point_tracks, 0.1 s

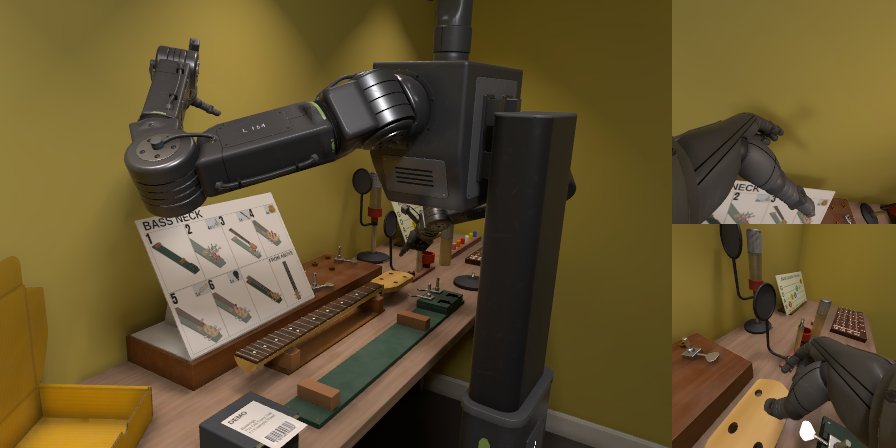R 203 79 1553, -53 74 42, 42 -20 89, 25, tips 13 13 104, 12 65 105, 5 37 62, -8 34 55, -18 32 50. L -294 -225 1114, 40 26 88, 92 -11 -38, 81, tips 13 10 103, 18 -89 104, 3 -89 105, -11 -90 102, -24 -88 86. Base. Camera 525, 3 -97 -24
0: (428.7, 219.5, 1.503)
1: (401.7, 251.6, 1.533)
2: (406.3, 247.9, 1.573)
3: (0.013, 0.013, 0.104)
4: (0.012, 0.065, 0.105)
5: (0.005, 0.037, 0.062)
6: (-0.008, 0.034, 0.055)
7: (-0.018, 0.032, 0.050)
10: (155.7, 88.3, 1.009)
11: (215.3, 111.4, 1.095)
12: (176.3, 120.6, 1.133)
13: (0.013, 0.010, 0.103)
14: (0.018, -0.089, 0.104)
15: (0.003, -0.089, 0.105)
16: (-0.011, -0.090, 0.102)
17: (-0.024, -0.088, 0.086)
base: (0.000, 0.000, 0.000)

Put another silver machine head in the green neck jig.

0: (407.6, 215.1, 1.553)
1: (380.4, 245.7, 1.578)
2: (384.0, 242.0, 1.619)
3: (0.012, 0.013, 0.104)
7: (-0.018, 0.032, 0.049)
10: (155.8, 88.2, 1.008)
11: (215.3, 111.4, 1.094)
12: (176.4, 120.5, 1.133)
